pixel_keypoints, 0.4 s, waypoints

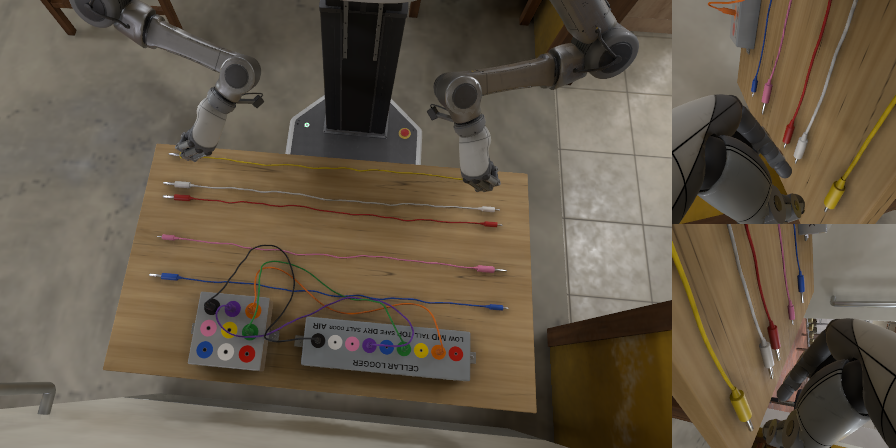R -356 -184 1105, -74 15 65, -8 95 -31, 11, tips 15 31 135, 16 70 136, 7 47 80, -11 44 71. L 356 -105 1074, 66 29 70, 17 -96 23, 9, tips 16 -33 134, 16 -68 136, 7 -47 80, -11 -43 71. Base. Camera 1045, -1 -31 -95

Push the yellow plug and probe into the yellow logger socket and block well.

R385370519354378514352399512t500500499i500500500m500499499r499500500 L620402523650420513650440510t500500500i500500499m500500500 B500500500
